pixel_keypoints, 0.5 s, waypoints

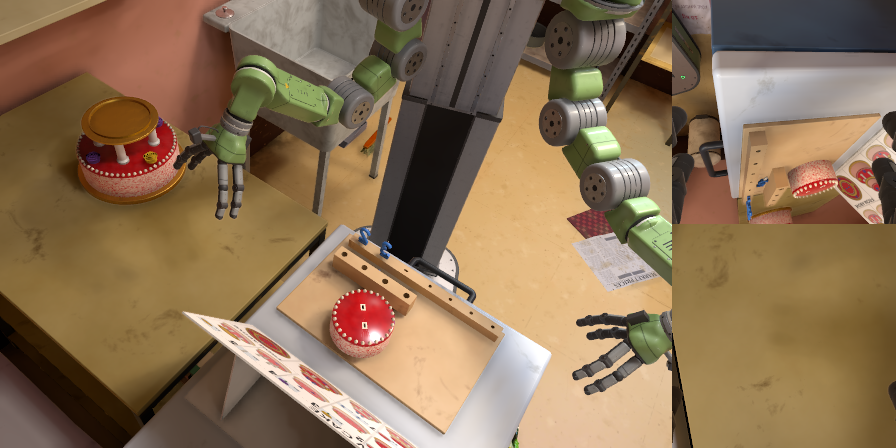R -272 -72 1077, -48 77 41, -63 -63 44, 126, tips 19 -83 141, 18 82 142, -18 83 142, -18 -83 142. L 479 248 996, -66 44 62, -40 49 -77, 126, tips 19 74 146, 18 -74 146, -18 -74 146, -18 74 146. Base. Camera 990, 10 -63 -77

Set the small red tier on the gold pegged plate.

R465448473476555469415506448t500500500i500500500m500501500r500500500 L812663500747733500749655500t500500500i500500500m500501500r500499500 B500500500
